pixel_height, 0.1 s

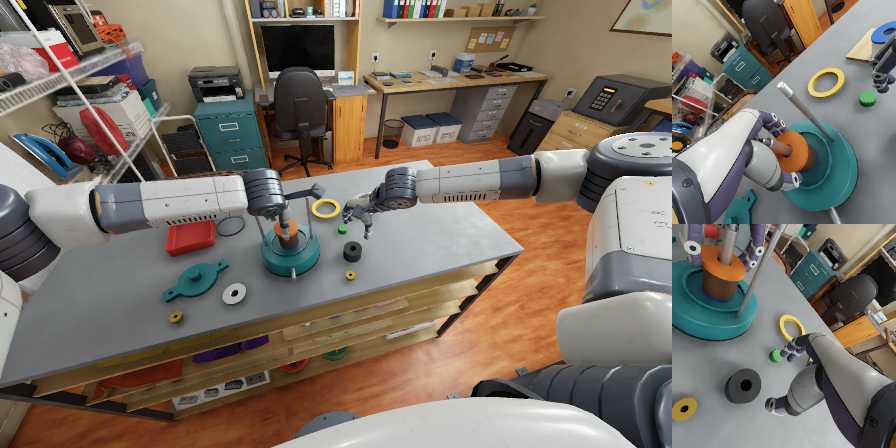R 63 480 465, 0 100 0, -60 0 80, 69, tips 15 5 125, 24 89 125, 6 88 126, -10 41 62, -21 40 56. L -140 446 434, 0 100 0, 22 0 -98, 63, tips 15 -7 125, 24 -86 126, 6 -85 125, -10 -40 66, -21 -39 59. Base. Camera 566, 0 71 70, 100 0 0

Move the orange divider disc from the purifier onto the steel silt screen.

R361212094500517500499t500499500i500500500m500500500r500500502l500499502 L285225120500500500482t501478498i499511499m500512498r500500497l501500497
